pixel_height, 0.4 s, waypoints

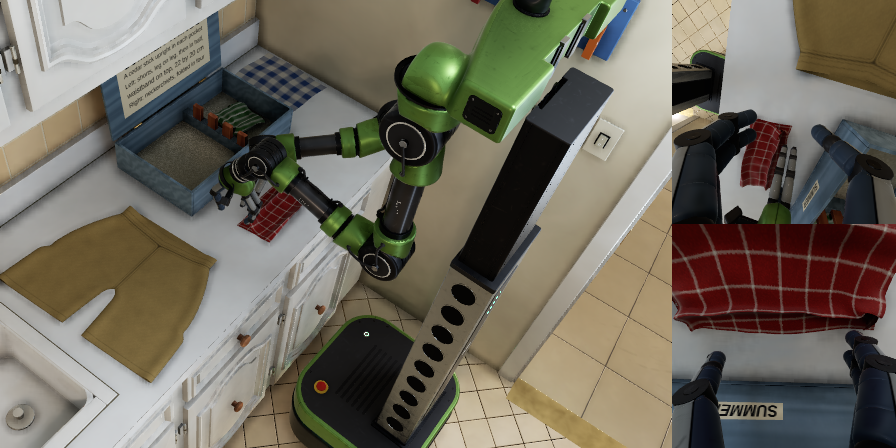R 16 1496 1340, -13 99 5, -42 -1 -91, 126, tips 0 -75 145, 12 74 146, -12 74 146. L -40 1384 1154, 2 100 -1, -93 2 37, 60, tips 0 39 145, 12 -38 146, -12 -38 147. Base. Camera 1539, 12 77 63, 99 -15 0

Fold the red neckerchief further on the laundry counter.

R275192059493501487499t500500500i500500500m500499500 L234210155500500500501t500499500i500500500m500500500
